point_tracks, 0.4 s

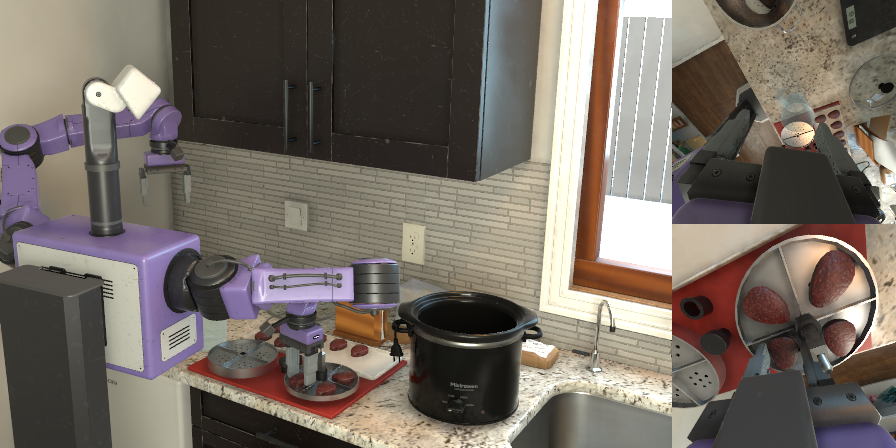R -78 340 1833, -1 96 28, 71 20 -68, 45. L -430 -62 2056, -1 96 27, 92 -10 38, 94. Base. Camera 1780, 1 -96 -27
0: (300.3, 324.3, 1.800)
1: (290.9, 368.9, 1.855)
2: (310.4, 378.3, 1.811)
10: (162.9, 151.8, 2.024)
11: (187.5, 196.6, 2.078)
12: (142.5, 200.5, 2.035)
base: (0.000, 0.000, 0.000)

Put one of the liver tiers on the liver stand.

0: (294.1, 308.0, 1.803)
1: (285.1, 352.5, 1.861)
2: (304.1, 362.6, 1.812)
10: (163.0, 151.8, 2.024)
11: (187.5, 196.6, 2.078)
12: (142.5, 200.5, 2.035)
